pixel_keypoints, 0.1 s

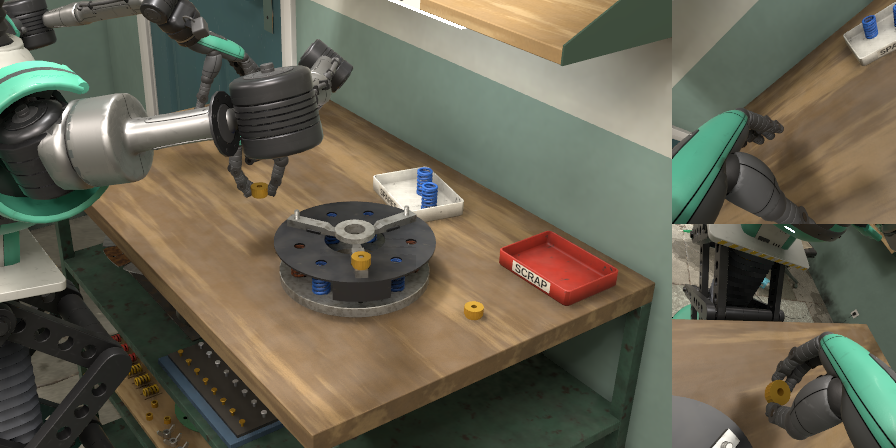R -120 -57 1507, 0 89 46, -99 -7 13, 18, tips 16 27 124, 24 62 125, 6 59 125, -10 43 56, -22 42 51. L -190 -222 1734, 1 88 48, -84 27 -48, 96, tips 15 12 123, 21 -106 124, 4 -106 125, -13 -107 122, -28 -104 102. Base. Camera 796, 0 -87 -48

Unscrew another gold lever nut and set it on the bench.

R413350508421459507409454511t502521493i499488496m499491496r500500500l500500500 L389216500 B500500500
